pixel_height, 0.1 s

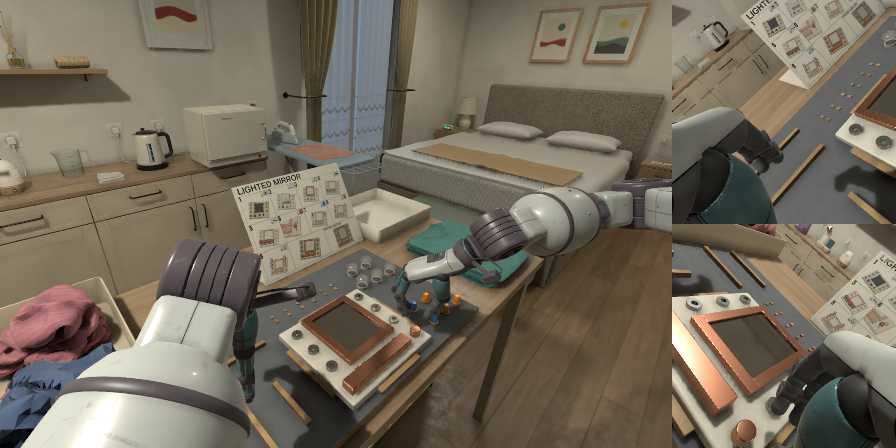R 200 516 615, -4 100 4, -92 -5 38, 30, tips 21 33 153, 34 83 154, 9 84 155. L -147 427 395, 0 100 0, 40 0 -92, 119, tips 21 12 152, 30 -128 154, 6 -128 154. Base. Camera 599, 1 44 90, 100 -2 0

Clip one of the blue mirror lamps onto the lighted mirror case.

R417296080499474502501t501500500i500500500m500501500 L239353171500500500499t501500500i500500500 B500500500
